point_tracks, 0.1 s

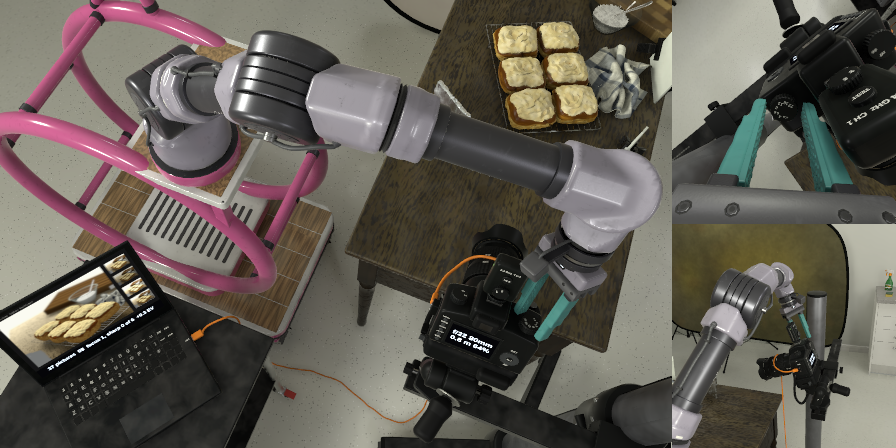R 275 132 827, -14 69 70, -42 -69 59, 36. Camera 2047, 0 -41 -91
0: (568.4, 262.2, 0.743)
1: (544.8, 333.9, 0.811)
2: (519.9, 302.4, 0.844)

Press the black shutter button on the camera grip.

0: (574.8, 249.3, 0.739)
1: (550.6, 322.5, 0.807)
2: (525.2, 291.4, 0.840)
